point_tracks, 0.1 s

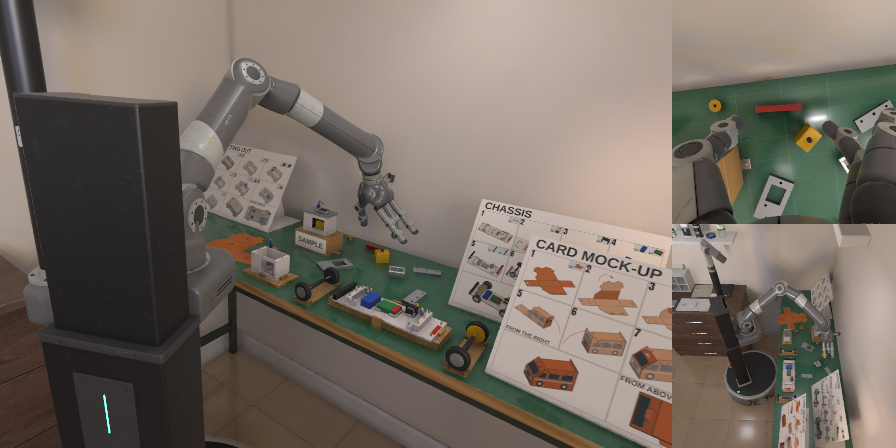R 141 9 1354, 17 82 54, 70 29 -65, 107, tips 0 -66 176, 30 123 159, 0 64 178, -30 125 157. Base. Camera 539, 7 -94 -33
0: (373.6, 194.5, 1.289)
1: (363.5, 220.2, 1.396)
2: (392.9, 231.6, 1.312)
3: (0.000, -0.066, 0.176)
4: (0.030, 0.123, 0.159)
5: (0.000, 0.064, 0.178)
6: (-0.030, 0.125, 0.157)
base: (0.000, 0.000, 0.000)

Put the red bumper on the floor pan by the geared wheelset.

0: (375.6, 199.7, 1.317)
1: (363.5, 225.5, 1.420)
2: (394.7, 235.6, 1.343)
3: (0.000, -0.067, 0.176)
4: (0.030, 0.125, 0.157)
6: (-0.030, 0.125, 0.156)
